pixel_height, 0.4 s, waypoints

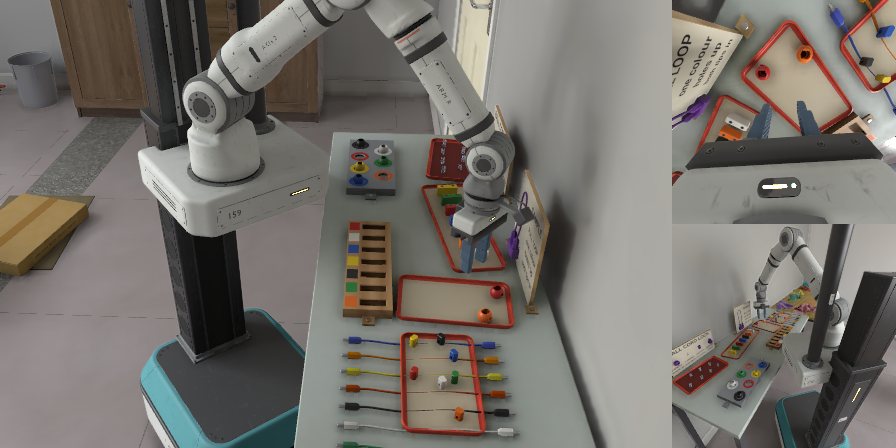R 260 757 1005, -1 100 1, -71 0 -71, 37. Base. Camera 846, 0 56 83, 100 0 0

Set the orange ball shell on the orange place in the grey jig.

R487297058499512500500
